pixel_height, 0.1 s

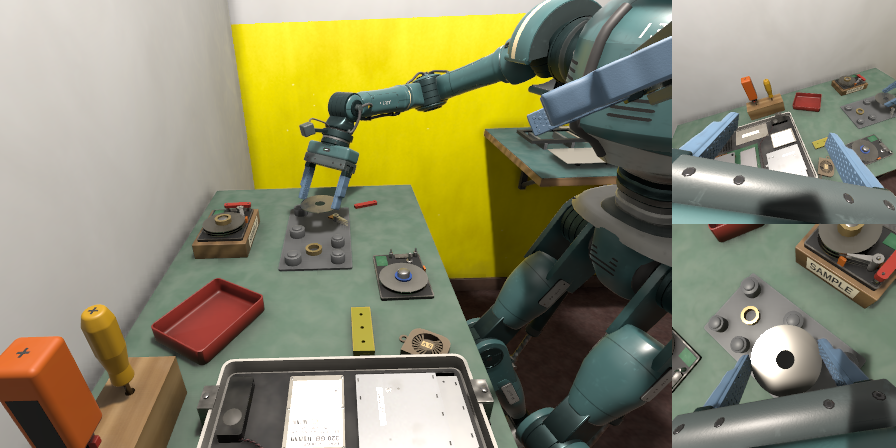R -50 384 803, -31 86 -40, -79 0 61, 83. L 162 80 306, -87 46 18, 35 33 87, 110. Base. Camera 461, -2 49 87, 100 3 0

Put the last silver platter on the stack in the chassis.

R333207077500490500490 L553112381 B500500500
